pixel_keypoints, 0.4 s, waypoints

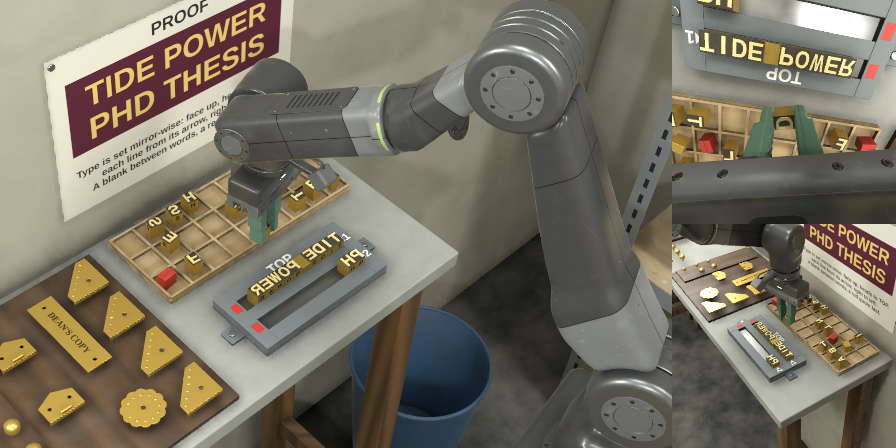R -96 4 1497, -8 70 71, -50 59 -63, 20. Camera 1149, 8 -70 -71

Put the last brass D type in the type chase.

R462418495464514489450518502
